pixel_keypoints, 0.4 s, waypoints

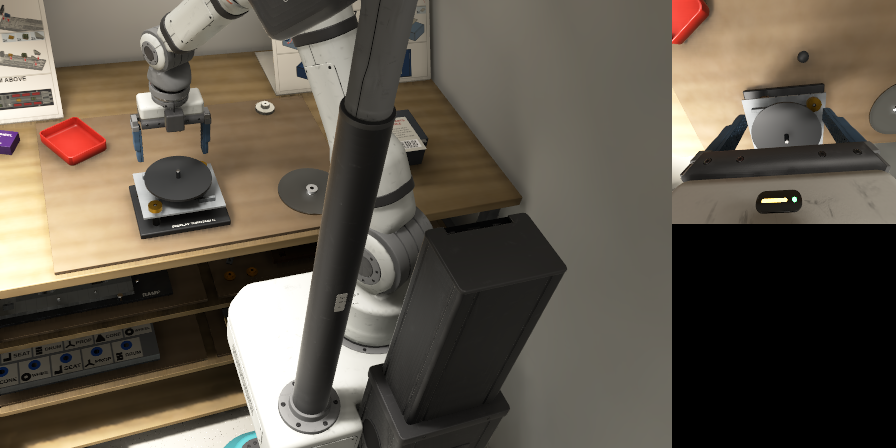R -308 -139 1312, -13 70 70, 93 -16 33, 110. Base. Camera 981, 13 -70 -70

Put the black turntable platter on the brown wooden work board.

R335322510302406508373392509 B500500500
